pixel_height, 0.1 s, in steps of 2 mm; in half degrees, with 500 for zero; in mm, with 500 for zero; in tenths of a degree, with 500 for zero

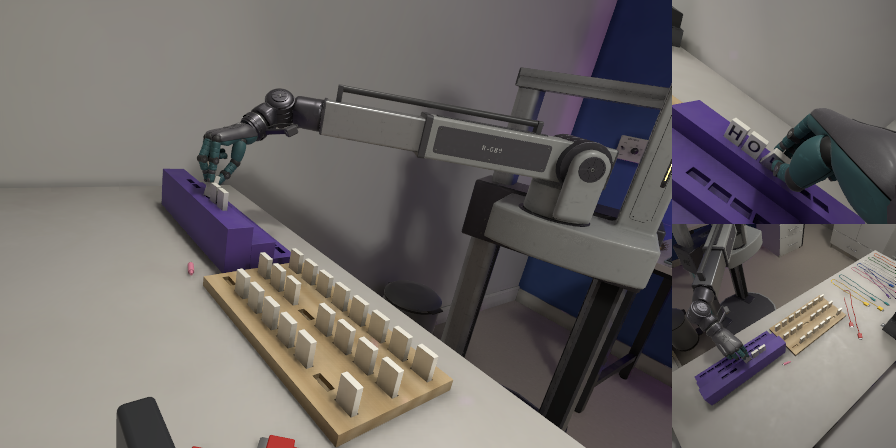R -214 249 884, -17 93 -32, -70 -34 -62, 5, tips 15 37 122, 23 58 122, 6 56 122, -8 28 64, -17 31 56. Base. Camera 1200, 6 33 94, 99 -17 0

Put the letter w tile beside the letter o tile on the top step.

R212178474509499494495t499514495i499495499m499491496r500500498l500500501 B500500500
